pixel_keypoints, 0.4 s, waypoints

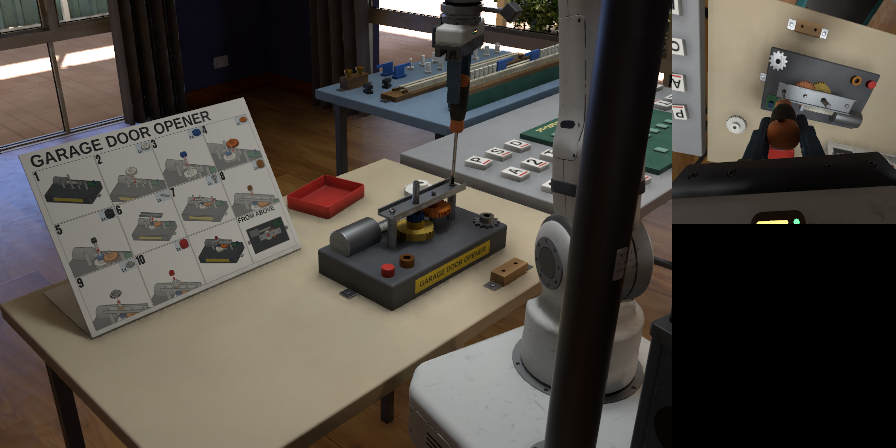R 209 -225 1255, 3 89 45, -48 40 -78, 31. Base. Camera 645, -3 -90 -44

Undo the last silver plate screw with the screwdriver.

R623200502613300500627310505
